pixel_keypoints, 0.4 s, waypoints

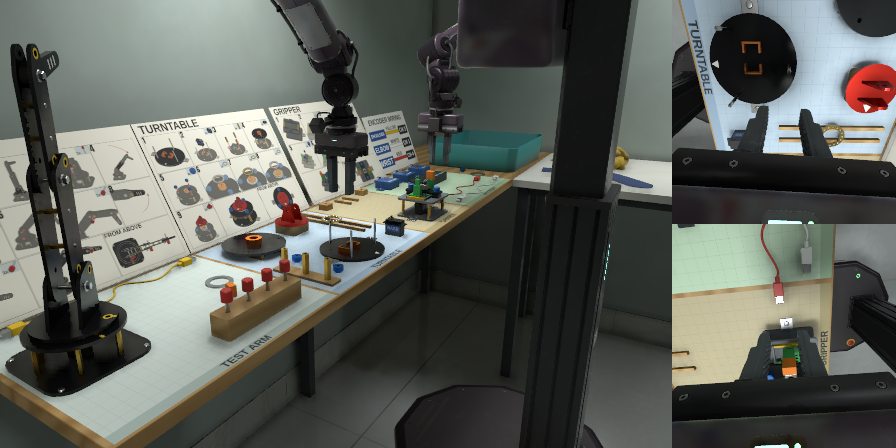R 278 -177 1394, 1 95 30, 83 16 -54, 29. L 12 -79 1122, 1 95 30, -79 -18 59, 33. Base. Camera 387, -1 -95 -30

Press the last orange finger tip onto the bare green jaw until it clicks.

R614330549604393547619396548 L475376426468461431486468426 B500500500
